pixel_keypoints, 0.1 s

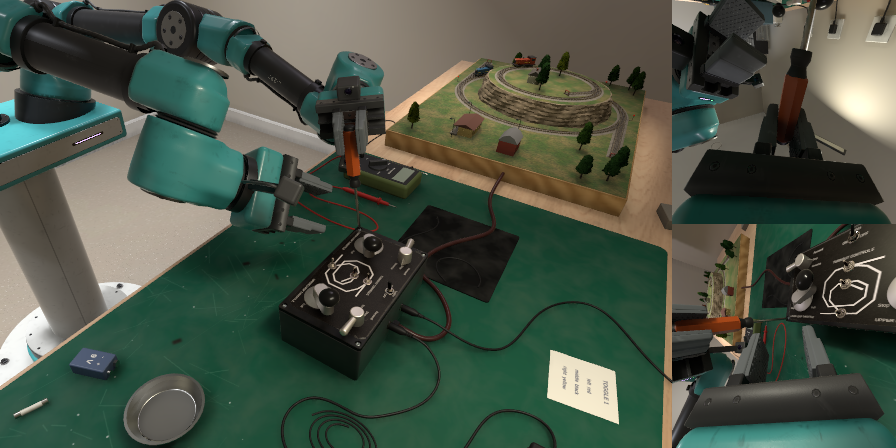R -29 -21 602, 79 25 56, -16 97 -20, 44. L 18 -114 594, -6 63 -77, 99 -6 -12, 17. Camera 465, 4 -80 -60

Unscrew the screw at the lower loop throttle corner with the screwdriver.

R395435500481441500473509500 L515318503521374505505376501
